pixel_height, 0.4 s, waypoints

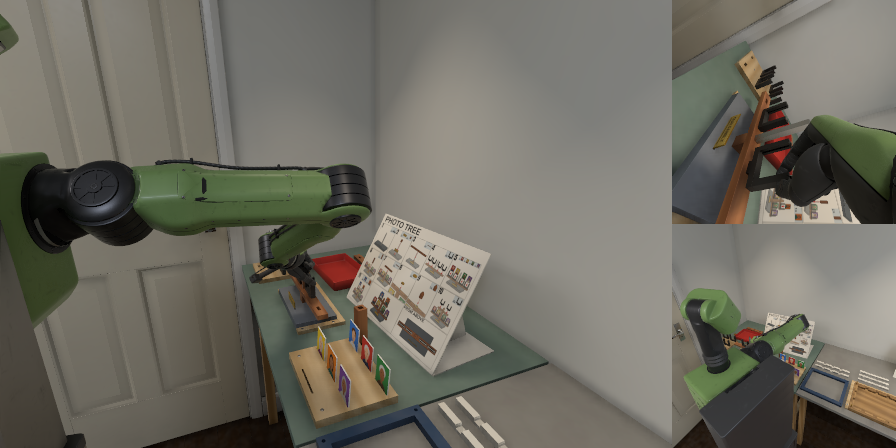R -85 429 920, 50 82 26, -18 -19 96, 0, tips 11 39 124, 16 55 126, 6 43 67, -10 37 59. Base. Camera 558, -1 28 96, 100 3 0

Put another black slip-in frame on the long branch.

R310282123500500502500t507520493i504480492m500500500r500500500
